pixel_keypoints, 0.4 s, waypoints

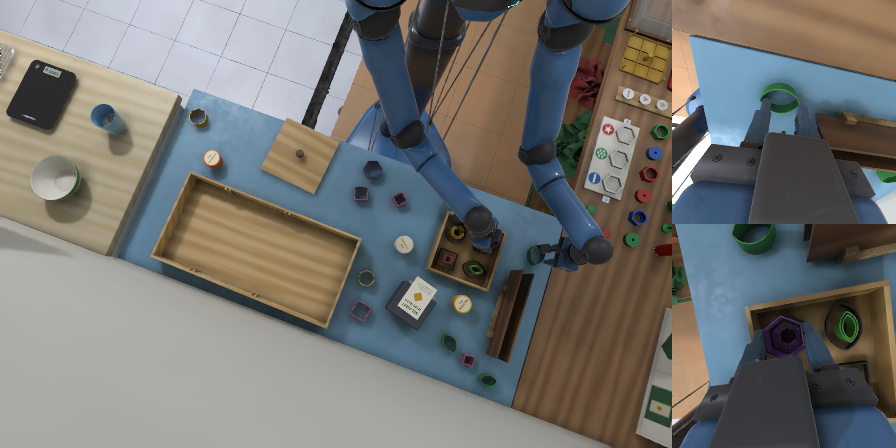R 498 55 1302, 46 30 83, -36 92 -14, 51. L 689 103 1284, -1 14 99, -33 93 -14, 35. Base. Camera 1371, 0 -15 -99

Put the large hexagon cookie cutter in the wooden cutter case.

R642510524651513521645538522 L735542500 B500500500
